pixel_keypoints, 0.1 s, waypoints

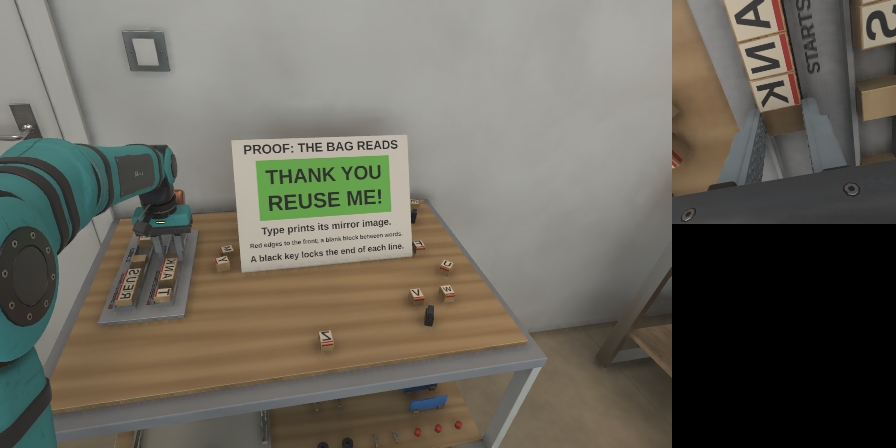R -376 71 908, -5 83 56, -98 7 -18, 29. Camera 631, 5 -83 -56

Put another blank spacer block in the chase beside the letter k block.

R326479500350543502322546499
